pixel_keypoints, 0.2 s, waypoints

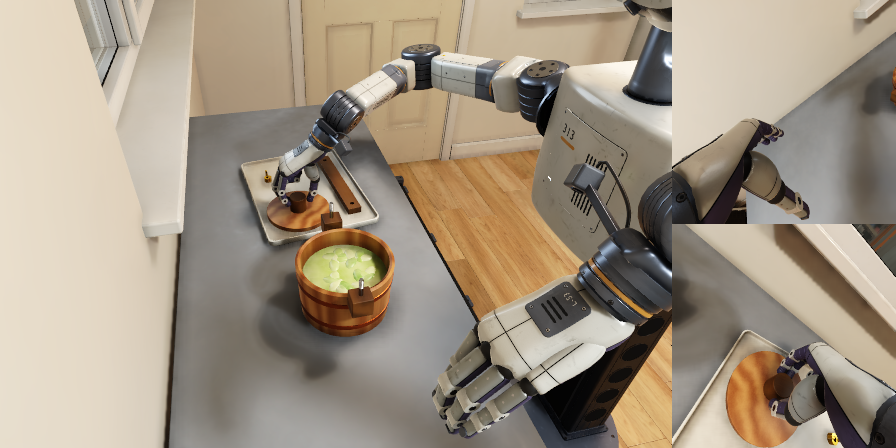R -86 -60 1106, 0 78 63, -98 13 -16, 36, tips 15 21 124, 24 73 125, 6 73 125, -10 40 66, -22 39 60. L 159 154 462, 1 78 63, 98 -14 16, 96, tips 15 12 123, 21 -106 124, 4 -106 125, -13 -107 122, -28 -104 102. Camera 694, 0 -78 -63

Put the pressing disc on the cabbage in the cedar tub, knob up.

R459393501472459500451463501t500503500i500499500m500497500r500500500l501500500
